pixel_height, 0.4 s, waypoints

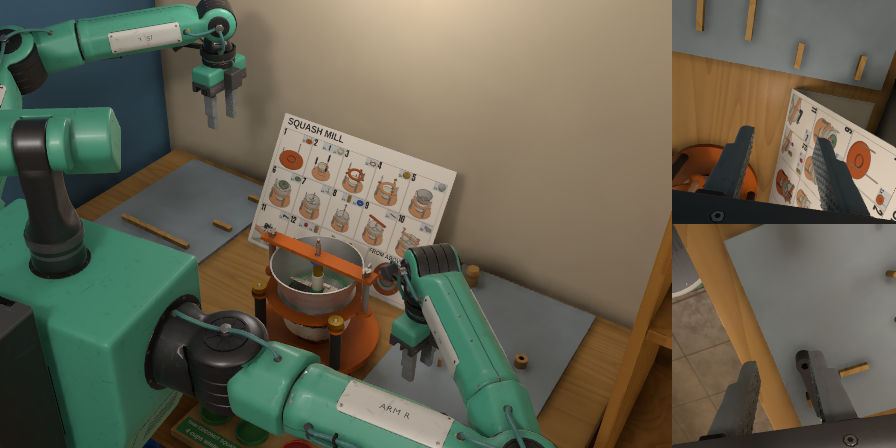R 163 971 950, -1 100 1, 68 0 73, 39. L -209 786 1453, 0 100 1, 54 -1 84, 47. Base. Camera 1108, 2 58 81, 100 -3 0

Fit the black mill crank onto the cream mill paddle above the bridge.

R445393093500480500500 L221116323 B500500500
